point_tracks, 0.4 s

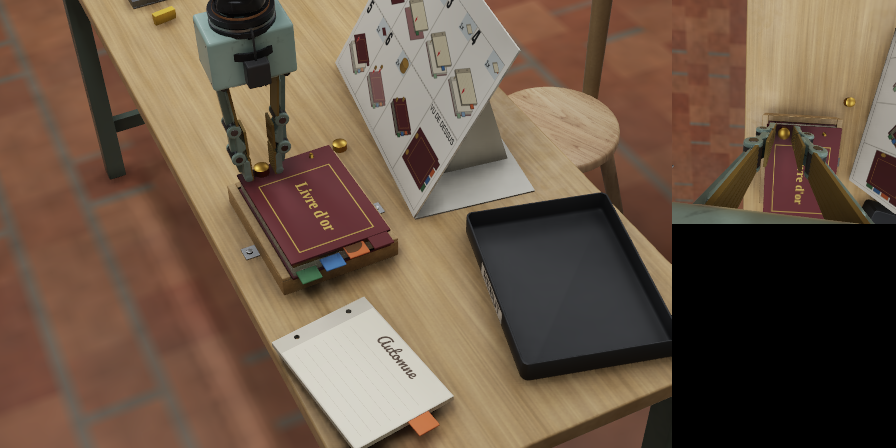R -111 -96 1639, 5 73 68, 94 -27 22, 32. Camera 1130, -5 -73 -68
0: (250.7, 91.3, 1.557)
1: (242.0, 162.3, 1.633)
2: (276.2, 153.1, 1.645)

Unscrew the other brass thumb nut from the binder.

0: (250.7, 91.4, 1.557)
1: (242.6, 154.9, 1.646)
2: (276.0, 160.8, 1.632)
